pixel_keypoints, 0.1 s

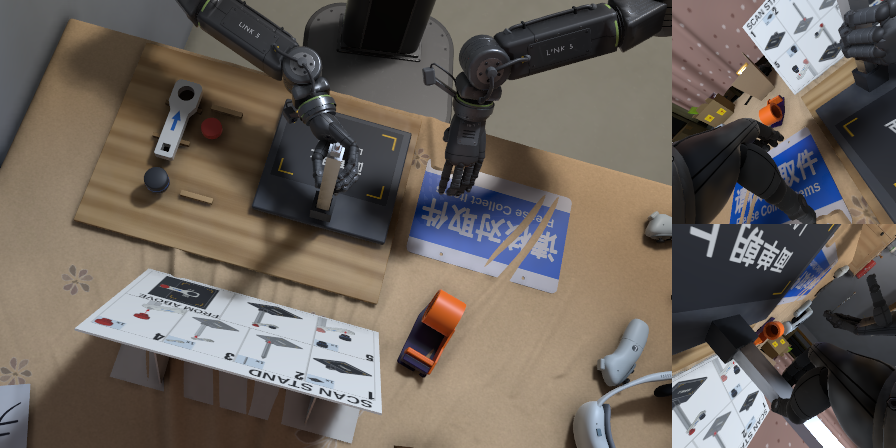R -13 -63 1098, -24 92 -30, 93 31 18, 16, tips 8 24 104, 14 54 105, 3 53 105, -12 51 102, -23 49 91. L 192 -105 1153, -9 30 95, 8 -95 31, 81, tips 13 10 103, 18 -89 104, 3 -90 105, -11 -90 102, -24 -88 86. Base. Camera 1164, 9 -30 -95

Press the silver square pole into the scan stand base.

R507352507485443509496449507t504532485i503477490m501491496r500498499l500500500 L627366500609371500607450500 B500500500
